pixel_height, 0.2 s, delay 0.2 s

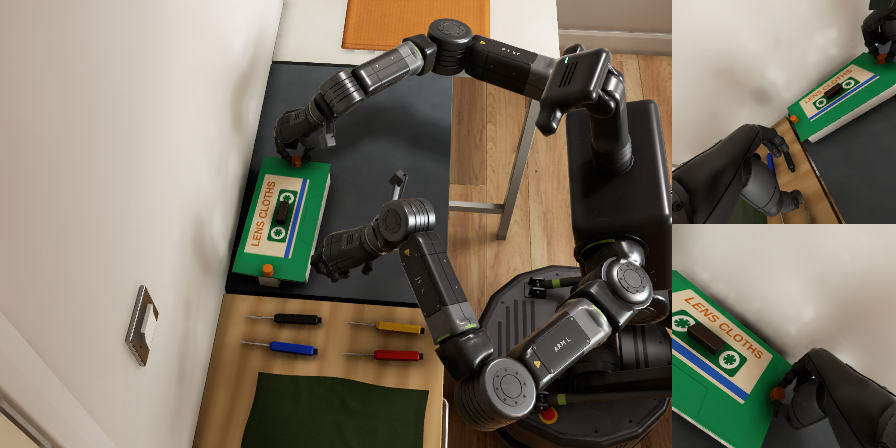R -134 1337 1050, 0 100 0, -99 0 10, 8, tips 15 30 124, 16 61 126, 7 44 71, -10 40 63, -21 39 57. L -26 1261 731, 0 100 0, 99 0 -10, 56, tips 15 -11 124, 24 -82 125, 6 -82 125, -10 -40 66, -21 -39 60. Base. Camera 1399, -3 84 55, 100 4 0

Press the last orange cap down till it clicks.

R294155068500500500502t500499500i500502500m500500500r500500500l500500500 L345267138500500500501t500500500i500500500m500500500r500500499l500500500 B500500500
